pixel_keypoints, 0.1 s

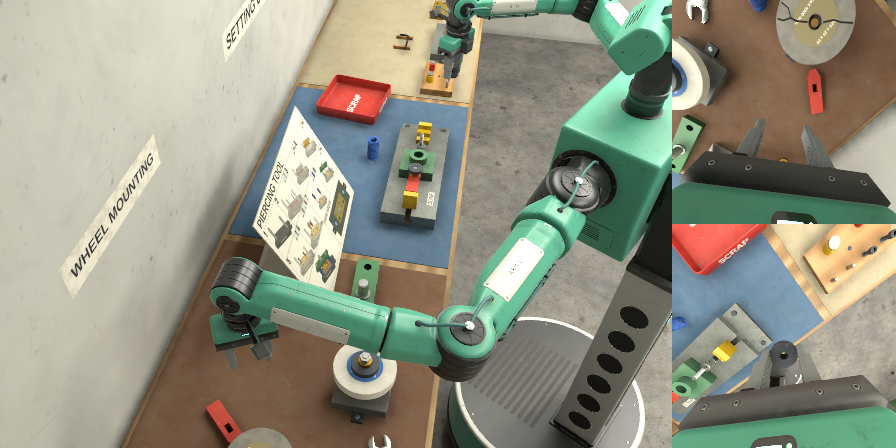R 334 -439 1856, 0 70 71, 66 -53 52, 36. L -158 248 1197, 1 71 71, -96 20 -18, 54. Base. Camera 2056, 0 -71 -71

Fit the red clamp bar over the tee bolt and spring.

R620215500613273505617269495 L389688502378755496415731506 B500500500
